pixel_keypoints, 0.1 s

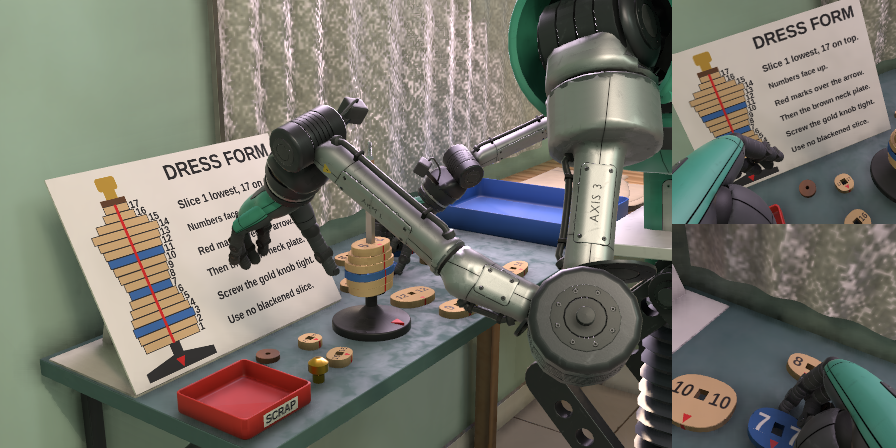R 90 72 1510, -21 98 -5, -79 -14 59, 23, tips 15 19 125, 15 71 126, 6 43 74, -10 40 66, -21 39 60. L -53 43 1046, 26 80 54, 79 15 -60, 96, tips 15 12 123, 21 -106 124, 4 -106 125, -13 -107 122, -28 -104 102. Camera 496, -2 -96 -27

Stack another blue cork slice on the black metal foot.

R562463500556562503543558497t500505499i500494499m500500499r500501499l500500500 L428430500
